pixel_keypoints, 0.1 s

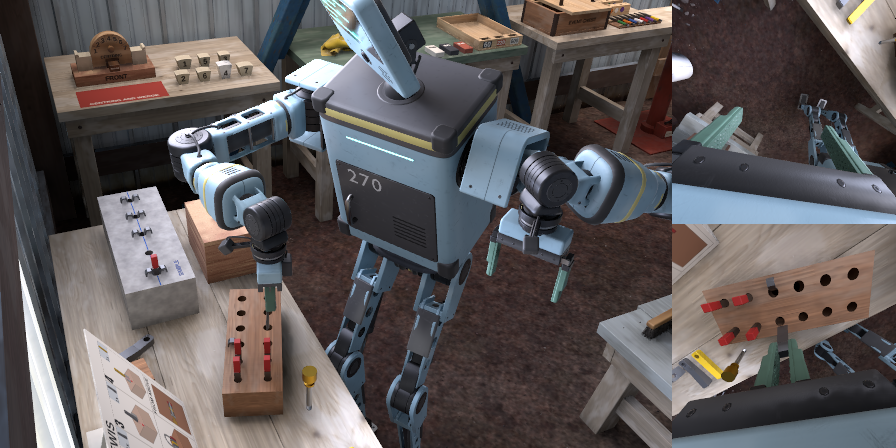R -136 161 1377, -3 83 56, -11 -56 82, 13. L 331 100 1175, -3 83 56, -81 -35 47, 110. Base. Camera 1095, 3 -83 -56

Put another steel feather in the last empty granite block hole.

R420517499422591503422582495 L699499500 B500500500
